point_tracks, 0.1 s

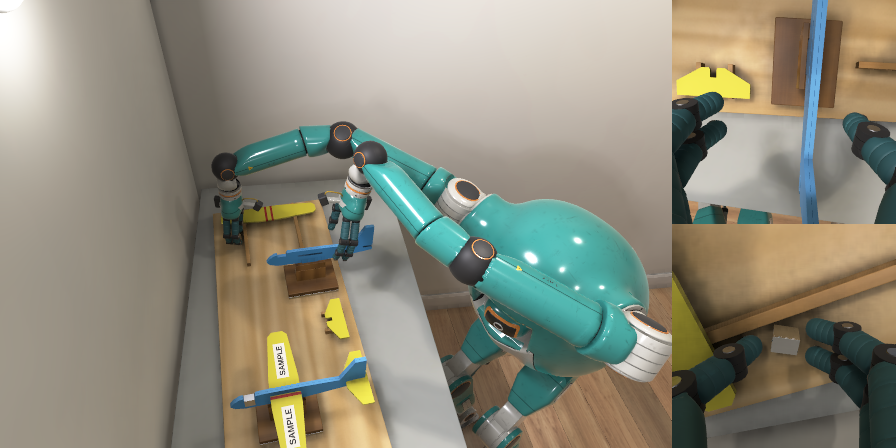R -278 28 1388, -2 73 69, -9 68 -73, 31, tips 0 -25 145, 12 24 147, -12 23 147. L 2 37 1174, -30 75 59, -22 -66 72, 87, tips 0 53 146, 12 -51 147, -12 -51 147. Base. Camera 1022, 1 -72 -70
0: (230.9, 200.7, 1.305)
1: (238.4, 226.7, 1.406)
2: (234.1, 239.4, 1.369)
3: (0.000, -0.025, 0.145)
4: (0.012, 0.024, 0.147)
5: (-0.012, 0.023, 0.147)
10: (351.9, 199.2, 1.103)
11: (331.0, 223.6, 1.212)
12: (340.8, 254.1, 1.135)
13: (0.000, 0.053, 0.146)
14: (0.012, -0.051, 0.147)
15: (-0.012, -0.051, 0.147)
base: (0.000, 0.000, 0.000)

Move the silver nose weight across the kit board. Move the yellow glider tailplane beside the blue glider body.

0: (230.8, 200.9, 1.305)
1: (238.3, 226.8, 1.406)
2: (234.1, 239.6, 1.369)
10: (348.2, 210.1, 1.069)
11: (330.2, 228.4, 1.198)
12: (343.7, 272.6, 1.093)
13: (0.000, 0.073, 0.146)
14: (0.012, -0.072, 0.147)
15: (-0.012, -0.070, 0.147)
